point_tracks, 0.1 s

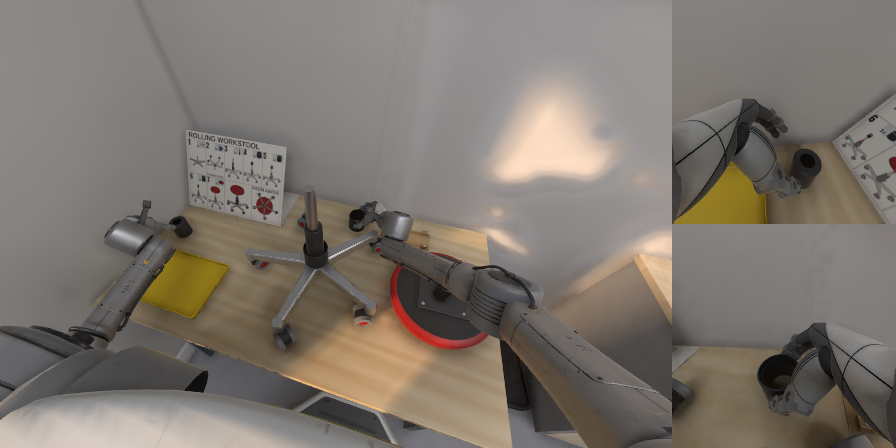R 87 -22 945, -62 30 73, 38 -70 61, 58, tips 13 14 134, 26 88 135, 6 88 135, -11 44 67. L -593 0 837, 14 0 99, 98 16 -14, 77, tips 11 -5 134, 26 -98 135, 7 -97 135, -11 -44 72. Base. Head 16 49. Camera 1424, 0 -66 -75
0: (381.8, 206.4, 0.858)
1: (354.6, 224.5, 0.921)
2: (361.1, 210.5, 0.969)
3: (0.013, 0.014, 0.134)
4: (0.026, 0.088, 0.135)
5: (0.006, 0.088, 0.135)
6: (-0.011, 0.044, 0.067)
10: (124.2, 222.8, 0.718)
11: (171.9, 225.1, 0.830)
12: (146.6, 220.6, 0.843)
13: (0.011, -0.005, 0.134)
14: (0.026, -0.098, 0.135)
15: (0.007, -0.097, 0.135)
16: (-0.011, -0.044, 0.072)
base: (0.000, 0.000, 0.000)
head: (0.284, 0.849)

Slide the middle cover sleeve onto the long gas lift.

0: (382.9, 200.4, 0.836)
1: (355.6, 217.9, 0.903)
2: (361.0, 206.6, 0.942)
3: (0.014, 0.037, 0.131)
4: (0.025, 0.077, 0.134)
5: (0.006, 0.076, 0.133)
6: (-0.011, 0.044, 0.064)
14: (0.026, -0.097, 0.135)
16: (-0.011, -0.044, 0.071)
